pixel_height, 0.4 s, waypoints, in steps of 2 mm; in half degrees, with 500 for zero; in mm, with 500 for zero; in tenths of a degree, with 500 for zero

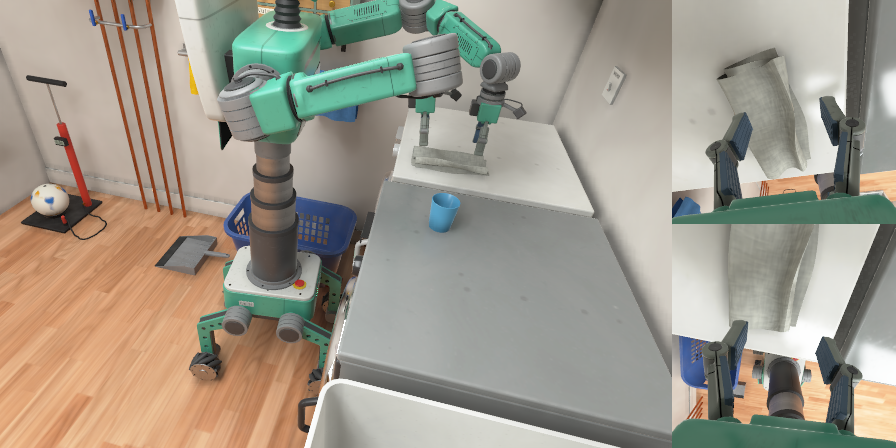R 294 514 1126, 15 99 -3, -20 0 -98, 70. L 444 515 1092, 2 100 0, -21 0 -98, 70. Base. Camera 1455, 5 60 80, 100 -7 0

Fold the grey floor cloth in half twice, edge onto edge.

R423141462500499500488 L480151461500499500488 B500500500
